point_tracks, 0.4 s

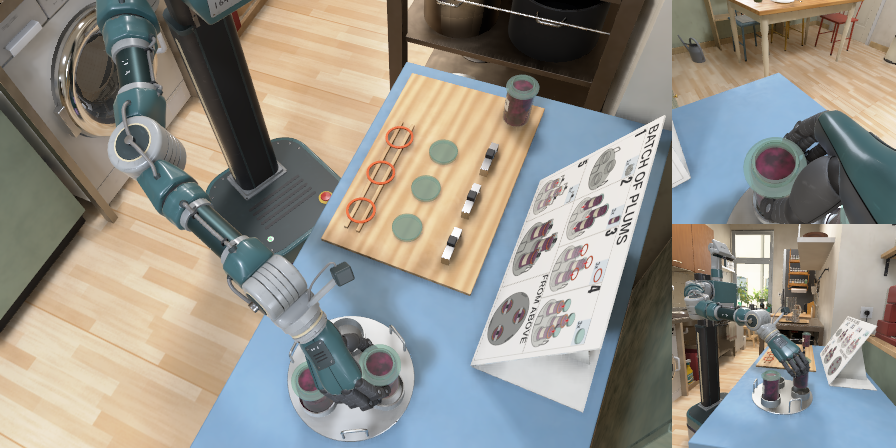R 64 232 948, 62 32 72, 18 83 -53, 49, tips 15 11 124, 20 75 125, 3 73 126, -12 67 122, -28 69 109. Camera 1052, -10 -51 -85
0: (327.7, 359.6, 0.862)
1: (371.4, 350.9, 0.966)
2: (381.1, 393.1, 0.930)
3: (0.015, 0.011, 0.124)
4: (0.020, 0.075, 0.125)
5: (0.003, 0.073, 0.126)
6: (-0.012, 0.067, 0.122)
7: (-0.028, 0.069, 0.109)

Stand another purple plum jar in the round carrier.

0: (329.9, 364.3, 0.878)
1: (373.8, 359.5, 0.978)
2: (381.3, 392.2, 0.950)
3: (0.017, 0.033, 0.121)
4: (0.020, 0.061, 0.122)
5: (0.004, 0.064, 0.123)
7: (-0.028, 0.068, 0.109)
